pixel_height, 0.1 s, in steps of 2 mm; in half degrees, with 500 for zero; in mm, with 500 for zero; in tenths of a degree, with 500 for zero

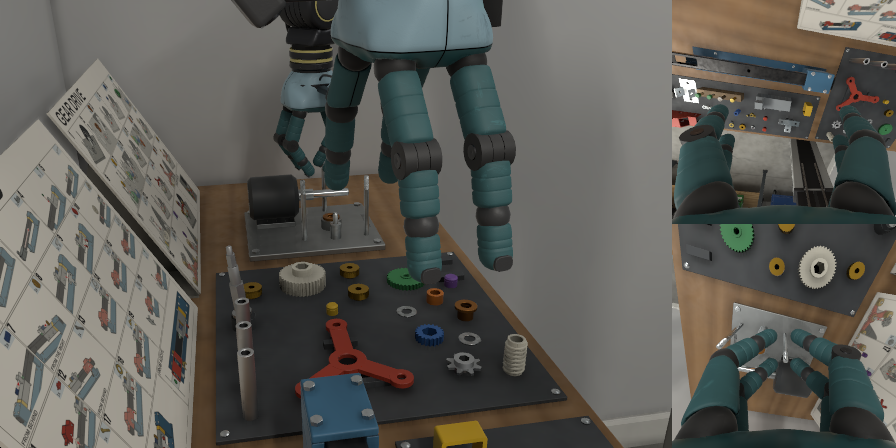R -37 286 904, -1 100 0, -91 -1 -42, 13, tips 19 -15 131, 19 15 131, -19 15 131, -19 -15 131. L 36 130 337, 0 100 0, -31 0 95, 112, tips 19 66 131, 19 -66 131, -19 -66 131, -19 66 131. Base. Camera 1286, -1 39 92, 100 2 0

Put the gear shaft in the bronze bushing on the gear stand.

R300167505500475500499i500501500m500500500r500500500 L404200578500500500500 B500500500
